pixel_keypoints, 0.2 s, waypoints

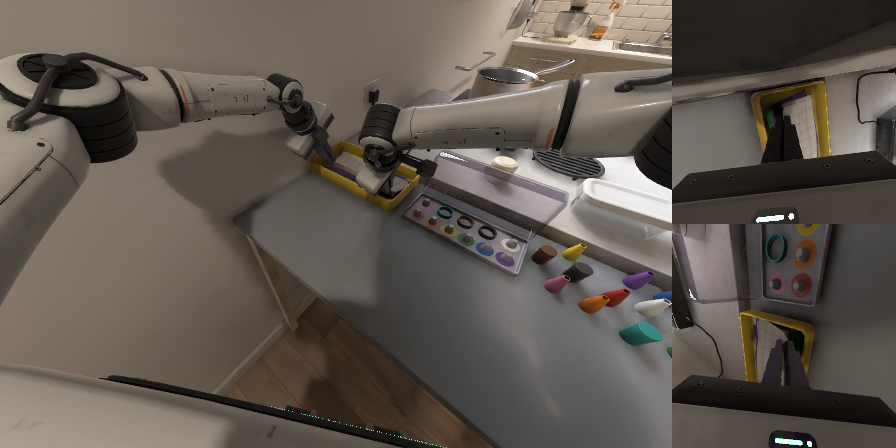R 133 -101 594, 24 17 96, -61 79 1, 7. L -17 -197 680, 33 23 91, 56 -83 1, 2. Base. Head 10 48. Camera 425, 0 -67 -74

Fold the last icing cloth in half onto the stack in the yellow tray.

R547415500554433500545451500 L477367500497394500489411500 B500500500
